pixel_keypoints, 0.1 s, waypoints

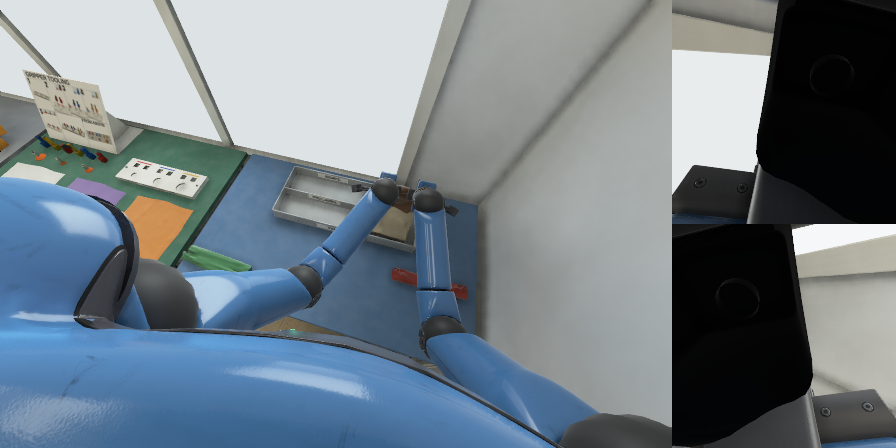R 285 -104 863, 21 -23 95, 21 -94 -28, 6. L 175 -134 881, 21 -24 95, -20 94 28, 7. Base. Camera 897, 0 -51 -86

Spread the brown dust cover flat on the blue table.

R588444522583445518584438522 L550432521550434517551427522 B500500500
